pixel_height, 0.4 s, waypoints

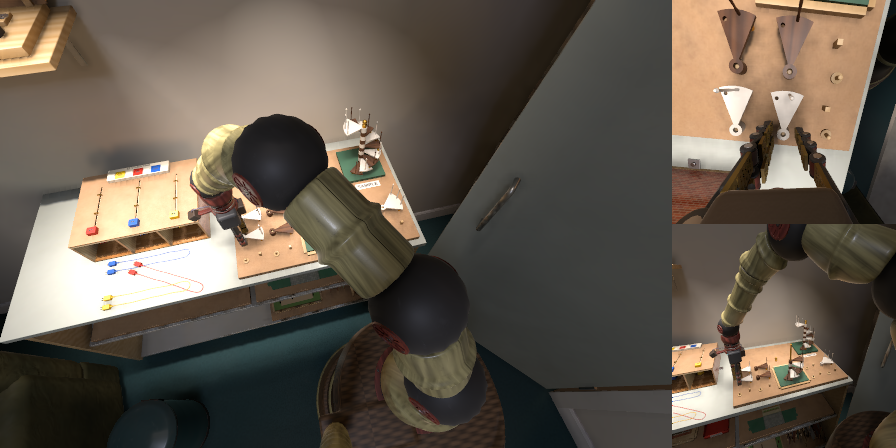R -293 824 436, 0 100 0, 38 0 -93, 34. Camera 876, 0 86 50, 100 0 0

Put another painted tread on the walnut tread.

R241235049500501500466
